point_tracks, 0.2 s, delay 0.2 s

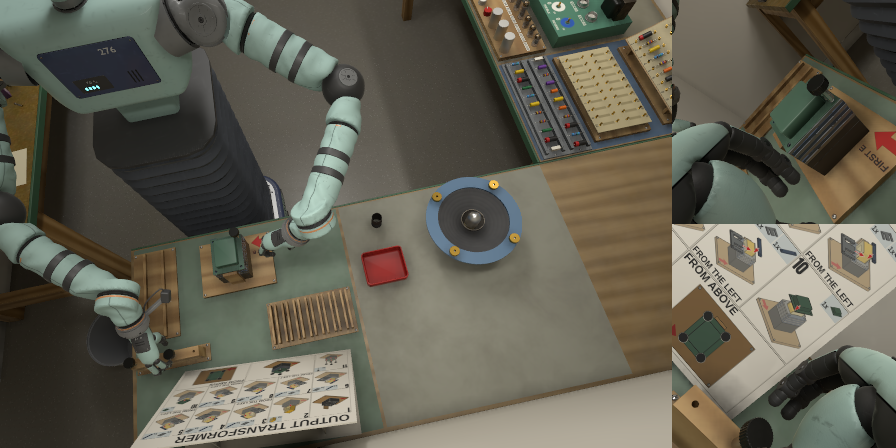R -397 300 972, 6 37 93, 20 91 -37, 33, tips 13 17 104, 20 62 106, 5 62 106. L -131 60 997, 6 37 93, 98 -21 2, 30, tips 13 -18 104, 20 -60 105, 5 -61 105. Base. Camera 1097, -7 -37 -93
0: (138.2, 347.3, 0.861)
1: (163.5, 340.6, 0.982)
2: (164.6, 363.9, 0.962)
3: (0.013, 0.017, 0.104)
4: (0.020, 0.062, 0.106)
5: (0.005, 0.062, 0.106)
10: (269.5, 230.2, 0.885)
11: (290.3, 245.8, 0.997)
12: (269.6, 250.3, 0.996)
13: (0.013, -0.018, 0.104)
14: (0.020, -0.060, 0.105)
15: (0.005, -0.061, 0.105)
base: (0.000, 0.000, 0.000)

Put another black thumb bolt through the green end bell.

0: (140.3, 347.2, 0.867)
1: (165.1, 340.5, 0.988)
2: (166.3, 363.9, 0.968)
4: (0.020, 0.063, 0.106)
5: (0.005, 0.063, 0.105)
10: (269.6, 230.2, 0.885)
11: (290.4, 245.8, 0.997)
12: (269.6, 250.3, 0.996)
14: (0.020, -0.061, 0.105)
15: (0.005, -0.060, 0.105)
